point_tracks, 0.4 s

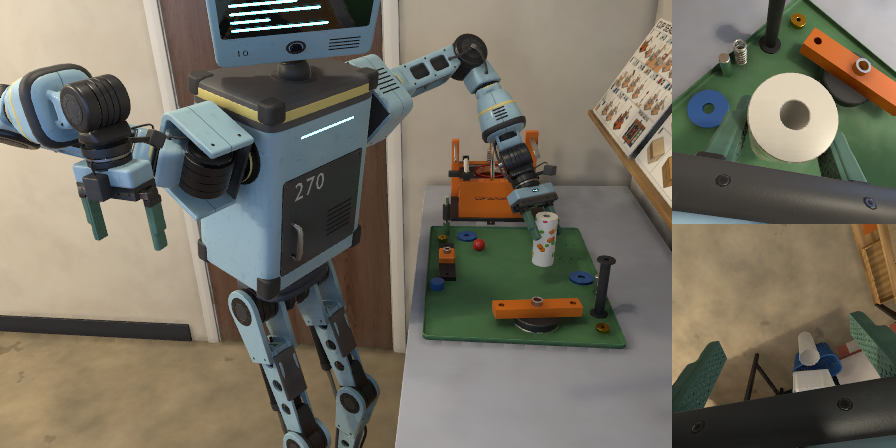R -320 18 933, 8 90 43, 91 12 -41, 110. L 526 21 1505, 28 91 -30, -94 19 -30, 52. Base. Camera 1627, -7 -90 -43
0: (109.7, 161.7, 0.882)
1: (96.7, 229.8, 0.960)
2: (161.3, 240.4, 0.907)
10: (527.8, 188.6, 1.542)
11: (533.9, 234.4, 1.495)
12: (557.9, 228.8, 1.516)
base: (0.000, 0.000, 0.000)

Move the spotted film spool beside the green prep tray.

0: (109.5, 161.7, 0.882)
1: (96.4, 229.9, 0.960)
2: (161.0, 240.5, 0.907)
10: (512.1, 197.6, 1.588)
11: (519.3, 241.9, 1.543)
12: (539.0, 237.4, 1.561)
